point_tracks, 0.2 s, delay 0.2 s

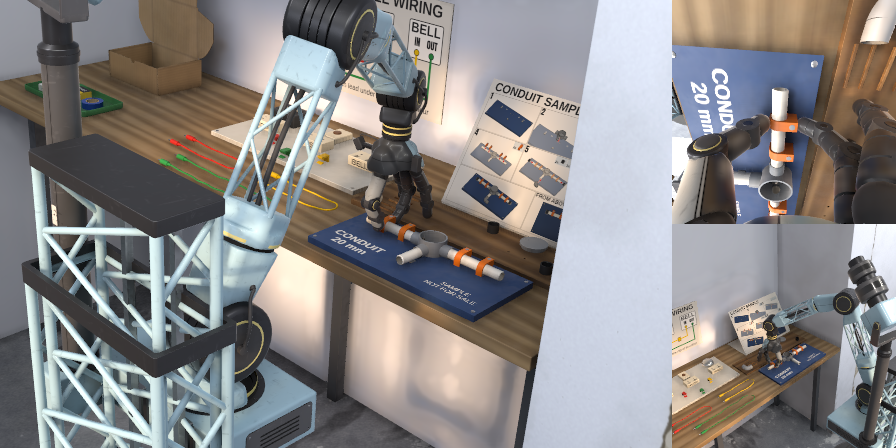R 109 -15 2031, -7 91 41, 68 -26 68, 34, tips 0 -30 175, 30 94 176, 0 27 177, -30 94 176. Base. Camera 896, 5 -90 -43
0: (392.7, 161.8, 1.981)
1: (378.9, 219.1, 2.013)
2: (395.5, 212.5, 2.050)
3: (0.000, -0.030, 0.175)
4: (0.030, 0.094, 0.176)
5: (0.000, 0.027, 0.177)
6: (-0.030, 0.094, 0.176)
base: (0.000, 0.000, 0.000)

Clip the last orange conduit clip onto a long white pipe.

0: (393.4, 154.2, 1.974)
1: (377.5, 212.7, 2.001)
2: (398.2, 204.6, 2.047)
3: (0.000, -0.037, 0.175)
4: (0.030, 0.108, 0.169)
5: (0.000, 0.034, 0.177)
6: (-0.030, 0.108, 0.169)
